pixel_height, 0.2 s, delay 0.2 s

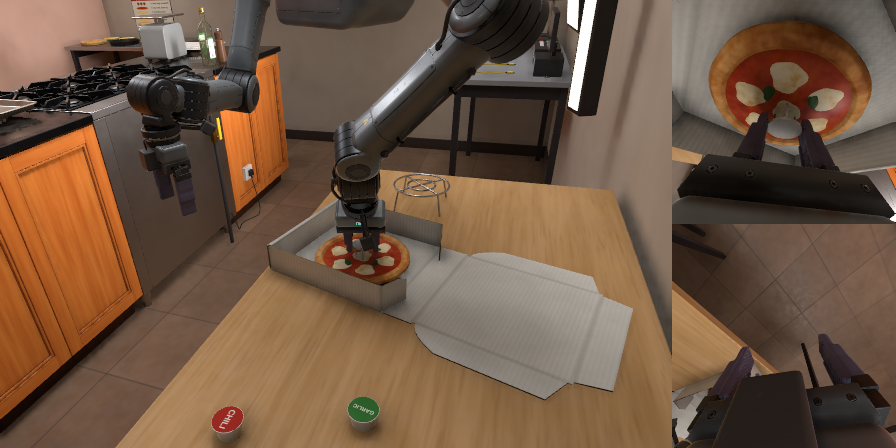R -338 398 863, 0 100 0, -65 0 76, 94. L 33 521 866, 4 90 43, -100 0 9, 43. Base. Camera 563, -2 48 88, 100 5 0

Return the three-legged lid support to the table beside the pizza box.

L361237057500500500496 B500500500
